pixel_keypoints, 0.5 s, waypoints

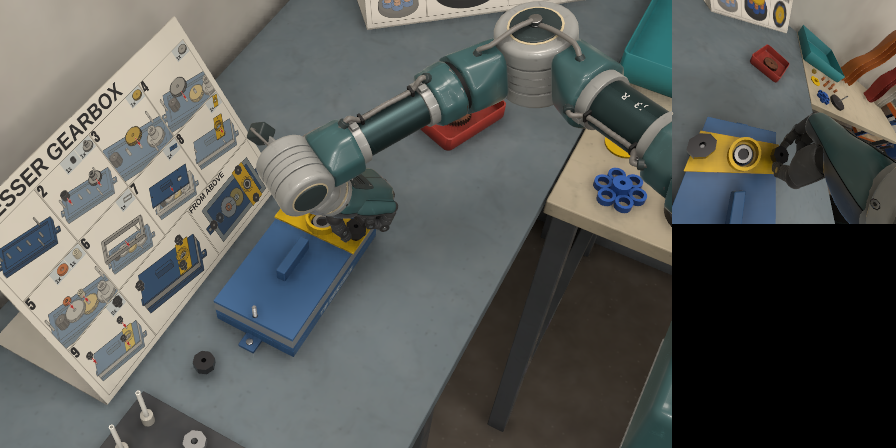R 27 5 1215, 0 61 79, 79 -48 37, 10, tips 15 30 124, 16 67 125, 6 45 63, -10 43 56, -22 42 51. Base. Camera 1043, 0 -61 -79

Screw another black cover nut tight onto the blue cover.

R520415501511514498526490503t499497500i499503500m500499501r500499500l500500500 B500500500
